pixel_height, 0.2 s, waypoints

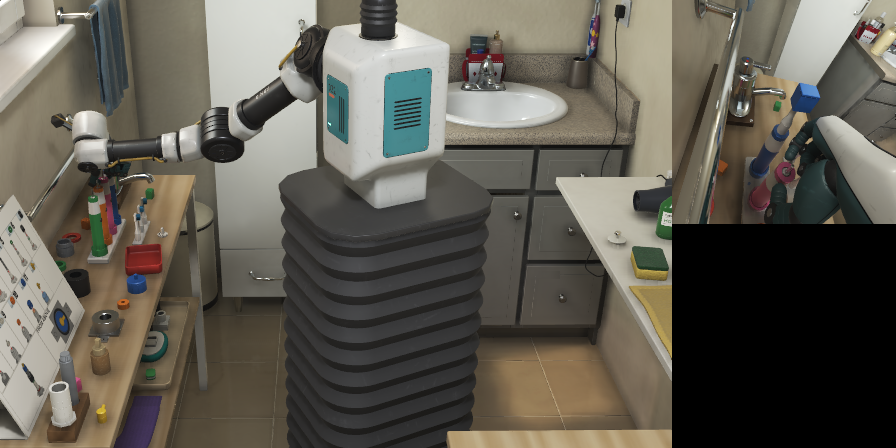R -567 889 2017, -23 97 11, 41 0 91, 18, tips 17 23 107, 17 68 108, 6 44 66, -10 42 59, -22 41 54. Base. Camera 1040, 0 44 90, 100 0 0

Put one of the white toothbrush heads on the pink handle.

R103182152500500500501t500501500i500502500m500500506r500499504l500500502 B500500500
